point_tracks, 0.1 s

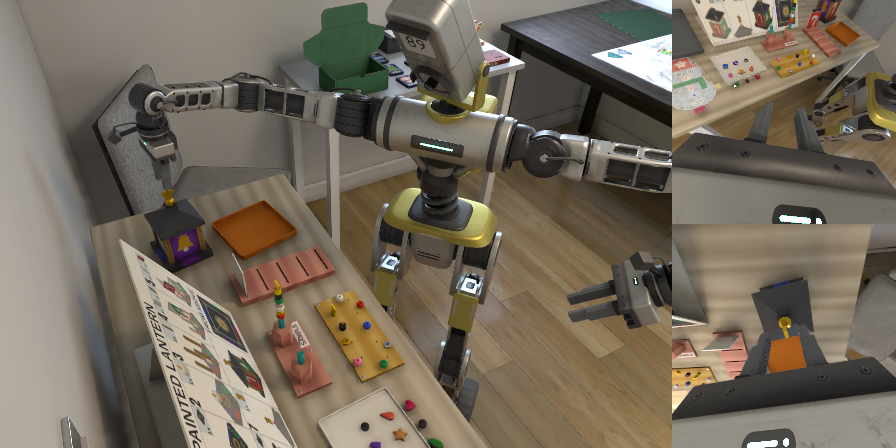R -418 -108 1333, -3 78 62, -57 -52 63, 40. L 425 147 975, -78 33 54, 25 -62 75, 32. Base. Camera 1003, -1 -77 -64
0: (153.5, 134.4, 1.258)
1: (166.9, 184.2, 1.314)
2: (157.6, 172.6, 1.351)
10: (648.7, 288.0, 0.911)
11: (574.2, 295.4, 0.994)
12: (576.2, 316.7, 0.956)
base: (0.000, 0.000, 0.000)

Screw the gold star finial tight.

0: (151.6, 136.2, 1.258)
1: (167.5, 185.0, 1.316)
2: (158.2, 173.5, 1.354)
10: (648.7, 287.9, 0.911)
11: (574.2, 295.3, 0.995)
12: (576.3, 316.5, 0.956)
